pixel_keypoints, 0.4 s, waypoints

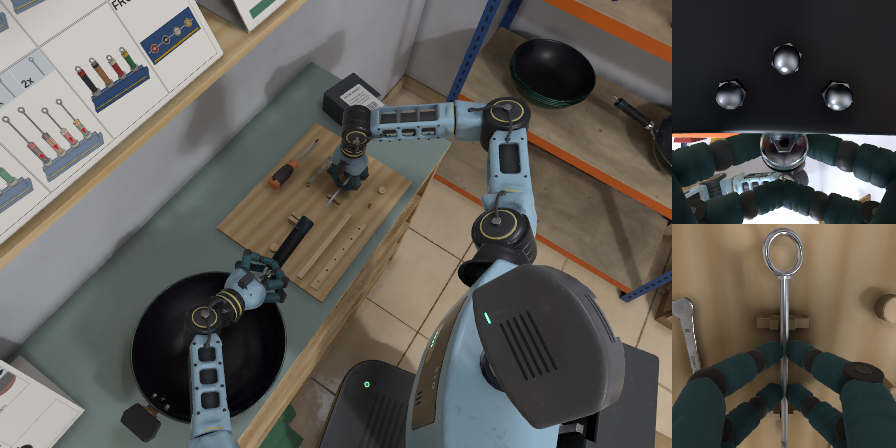R 27 -113 1249, -9 46 88, 82 54 -20, 0, tips 18 -8 131, 19 9 131, -19 8 131, -19 -8 131. L -131 86 1046, 52 -47 72, -80 -56 21, 19, tips 19 18 108, 19 -18 107, -19 -4 107, -19 4 106. Base. Camera 1090, 9 -46 -88

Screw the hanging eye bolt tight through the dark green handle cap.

R514406331504423356509428360t500509496i500487494m500487494r500512494 L403605499434553498443563501t500483487i500525473m500521477r500480477 B500500500
